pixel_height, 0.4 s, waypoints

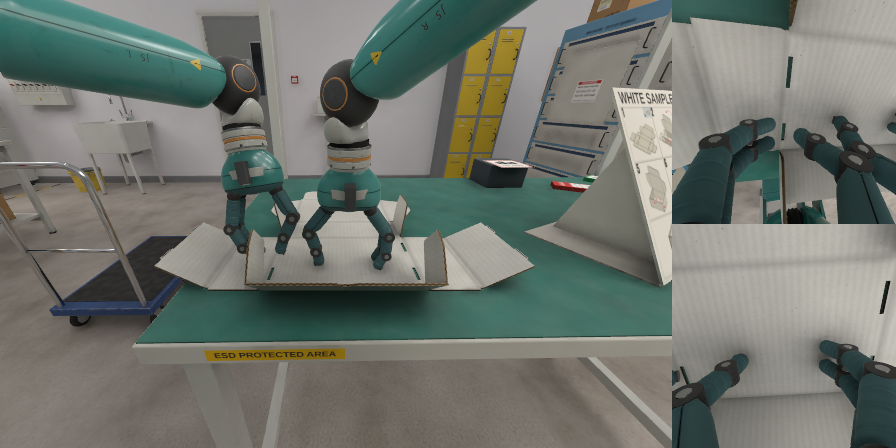R 20 222 337, 2 100 0, 100 -2 0, 78, tips 0 -48 144, 12 46 146, -12 47 146. L -108 202 337, 15 96 -22, 99 -14 3, 19, tips 0 19 145, 12 -17 146, -12 -17 146. Base. Head 0 26. Camera 240, 0 43 90, 100 0 0

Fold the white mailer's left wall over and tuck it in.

R350267000499500497501t500500501i500501500m500501500 L267243042501499500503t500500500i500499500m500498500 B500500500
